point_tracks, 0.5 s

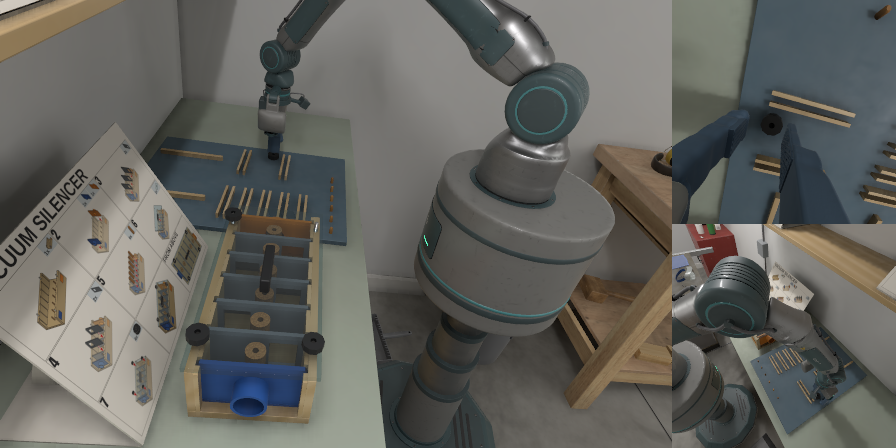R -171 -211 1217, -14 80 59, -3 59 -81, 44. Base. Camera 621, 14 -80 -58
0: (275.9, 104.7, 1.146)
1: (274.6, 141.2, 1.242)
2: (271.4, 151.6, 1.191)
base: (0.000, 0.000, 0.000)

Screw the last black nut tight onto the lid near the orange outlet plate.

0: (273.8, 115.8, 1.167)
1: (274.2, 151.2, 1.263)
2: (268.2, 161.4, 1.211)
